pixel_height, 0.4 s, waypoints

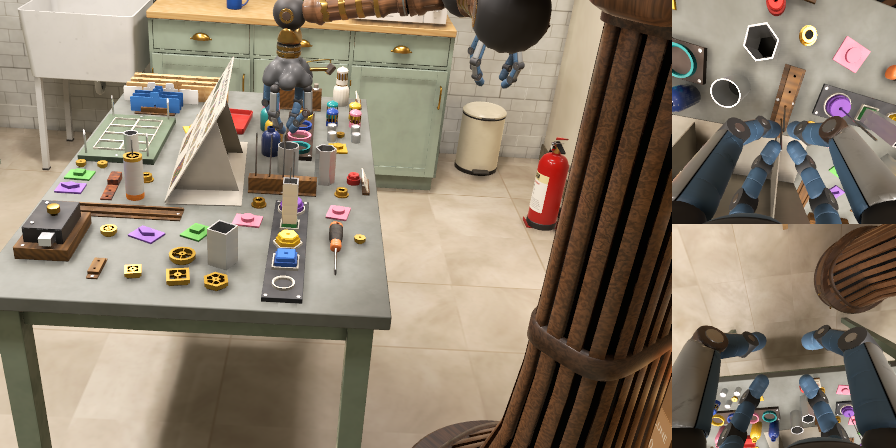R 449 565 1903, 0 100 0, -78 0 -62, 69, tips 0 -45 179, 44 0 179, 0 44 179, -44 0 179. L -83 686 1780, 0 100 0, 88 0 -48, 19, tips 0 19 179, 19 0 179, 0 -20 179, -19 0 179. Base. Camera 872, 3 48 88, 100 -6 0

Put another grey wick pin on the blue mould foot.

R491076307500500500499t500500500i500500500m500501500r499500500 L284136153500501500501t500500500i500500500m500500500r500500500
